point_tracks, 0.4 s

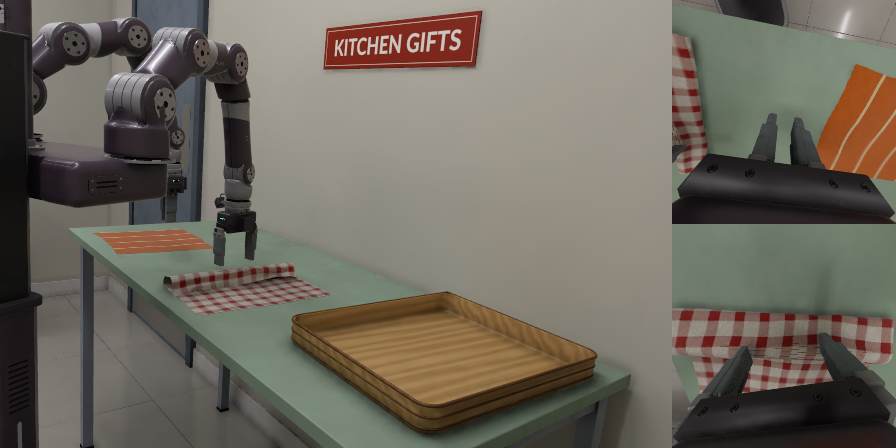R -264 88 1473, -8 98 18, 62 -9 78, 94. L -470 -20 1584, -7 98 17, -60 -18 78, 22. Base. Camera 444, 8 -98 -18
0: (236.2, 211.4, 1.452)
1: (216.7, 259.8, 1.429)
2: (249.8, 253.7, 1.518)
10: (168.2, 173.2, 1.563)
11: (164.5, 214.6, 1.600)
12: (170.1, 217.2, 1.567)
base: (0.000, 0.000, 0.000)

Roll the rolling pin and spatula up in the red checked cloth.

0: (237.4, 218.0, 1.447)
1: (218.3, 266.8, 1.426)
2: (251.1, 259.8, 1.515)
10: (168.1, 173.2, 1.563)
11: (164.4, 214.6, 1.600)
12: (170.0, 217.2, 1.568)
